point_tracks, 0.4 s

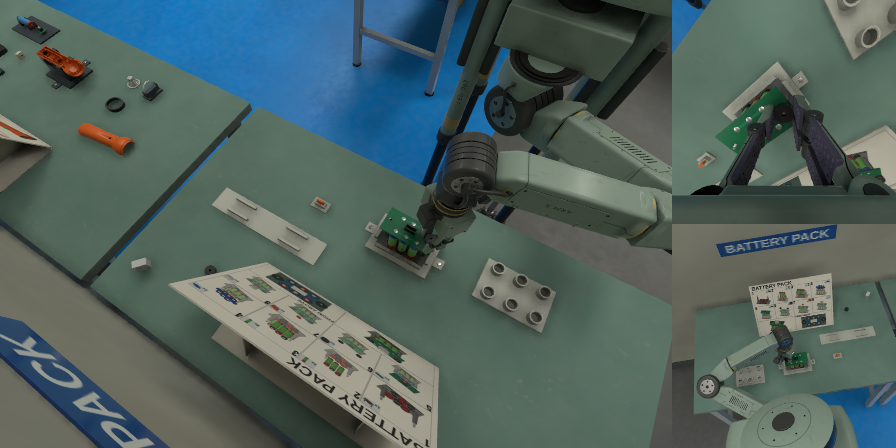R 192 28 714, 3 45 89, 32 84 -43, 22. Base. Camera 757, -3 -44 -90
0: (445.8, 208.0, 0.607)
1: (426.1, 228.1, 0.723)
2: (435.3, 246.1, 0.705)
base: (0.000, 0.000, 0.000)

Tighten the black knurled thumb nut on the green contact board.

0: (445.9, 207.9, 0.607)
1: (429.9, 229.4, 0.722)
2: (431.4, 244.5, 0.707)
